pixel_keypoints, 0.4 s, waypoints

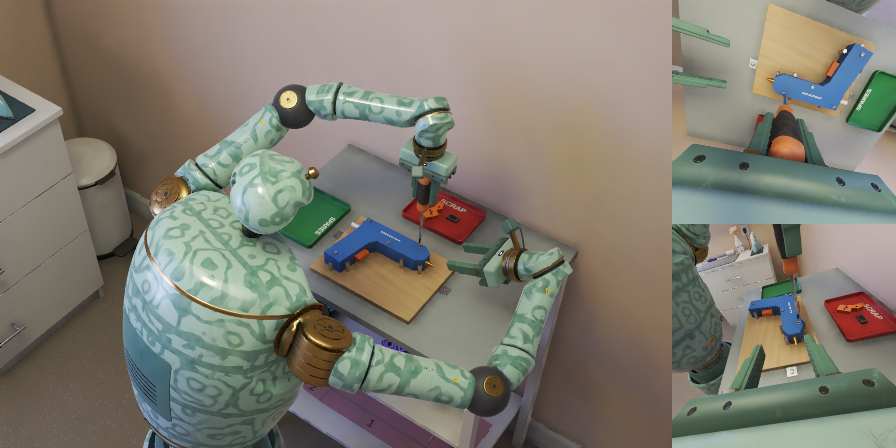R 266 70 1910, -73 -9 68, 60 -56 57, 56. L 190 -62 1927, 0 72 70, -84 -39 39, 30. Base. Camera 1514, 0 -71 -70

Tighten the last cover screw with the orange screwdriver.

R671557500 L589392501581458494589455507 B500500500
